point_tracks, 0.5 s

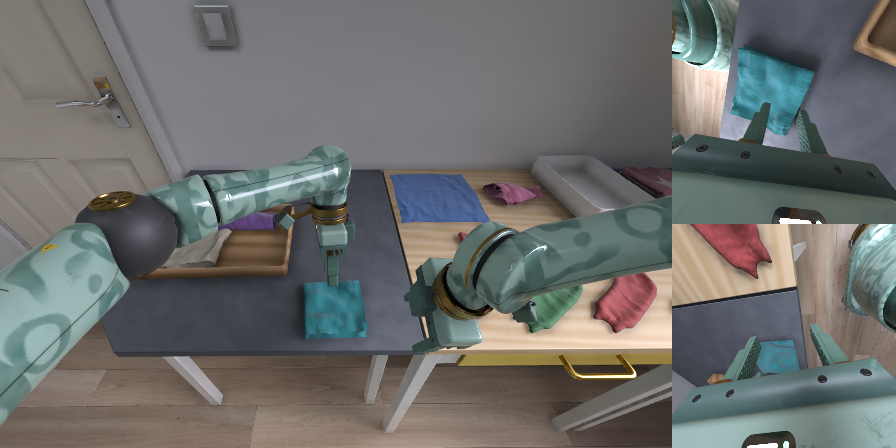R 132 159 445, -17 56 81, 3 83 -56, 70. L -10 100 552, 2 91 42, -15 -41 90, 38. Base. Head 0 42. Camera 501, 0 -74 -67
0: (453.9, 294.7, 0.348)
1: (410.4, 293.3, 0.471)
2: (420.9, 349.7, 0.420)
10: (328.4, 218.2, 0.502)
11: (328.0, 264.2, 0.578)
12: (332.0, 280.6, 0.526)
base: (0.000, 0.000, 0.000)
head: (-0.002, 0.733)

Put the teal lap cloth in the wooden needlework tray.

10: (327.0, 224.3, 0.469)
11: (321.9, 265.8, 0.558)
12: (336.2, 287.3, 0.506)
